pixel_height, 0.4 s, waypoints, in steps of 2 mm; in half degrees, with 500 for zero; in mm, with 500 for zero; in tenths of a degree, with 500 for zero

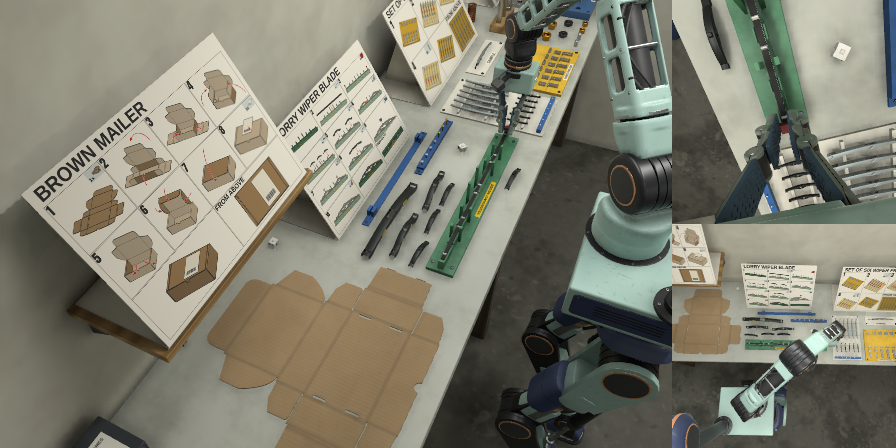R 378 1010 1262, 0 100 -1, -89 1 46, 12. Base. Camera 1926, -5 73 68, 100 7 0

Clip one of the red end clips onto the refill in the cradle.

R505128451500499500489 B500500501
